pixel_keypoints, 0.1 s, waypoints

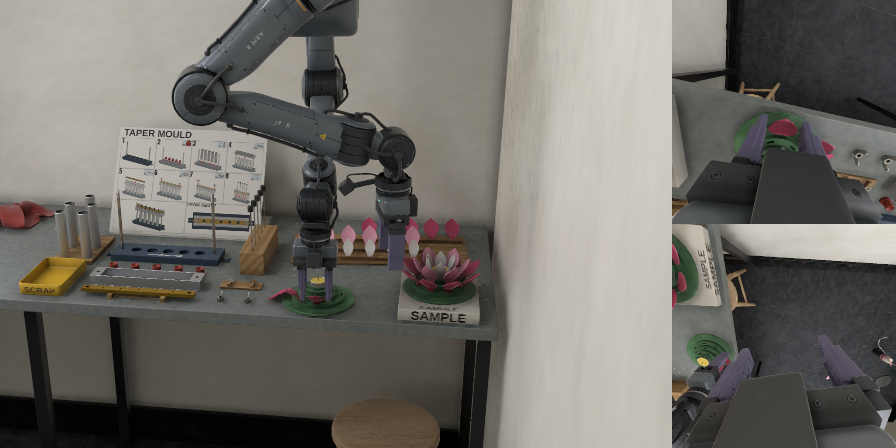R 105 56 1702, -1 93 36, 12 35 -93, 94. L -45 155 1962, 0 95 32, -100 -3 7, 46. Base. Camera 898, 1 -93 -36

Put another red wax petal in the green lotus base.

R555454500 L479517498464592498494593498 B501500500
